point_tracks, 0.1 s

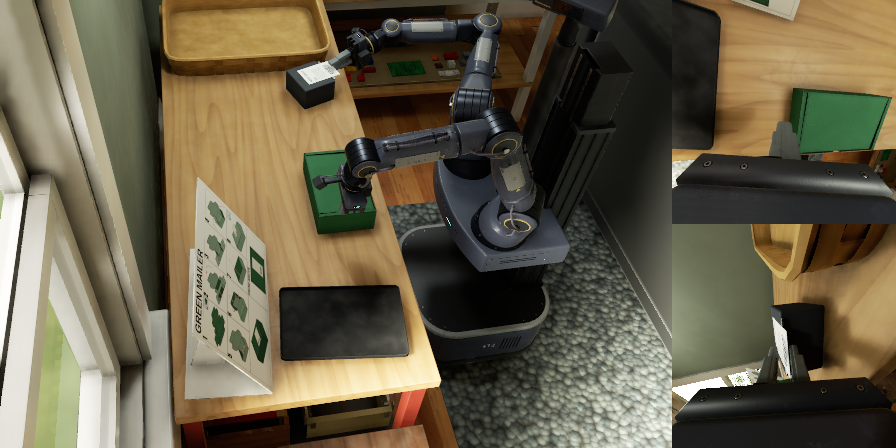R -8 -504 2185, -83 52 -20, 14 54 83, 16. L 20 -36 1690, -17 48 86, -18 -87 46, 0. Base. Camera 2152, 6 -65 -76
0: (363.4, 46.5, 2.208)
1: (331.6, 60.0, 2.170)
2: (333.2, 68.4, 2.199)
10: (352.6, 182.0, 1.587)
11: (342.4, 204.6, 1.694)
12: (344.0, 211.7, 1.685)
base: (0.000, 0.000, 0.000)

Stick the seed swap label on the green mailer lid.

0: (363.0, 46.4, 2.207)
1: (331.0, 59.8, 2.167)
2: (332.6, 68.2, 2.197)
10: (352.7, 182.0, 1.586)
11: (342.6, 204.6, 1.694)
12: (344.1, 211.6, 1.685)
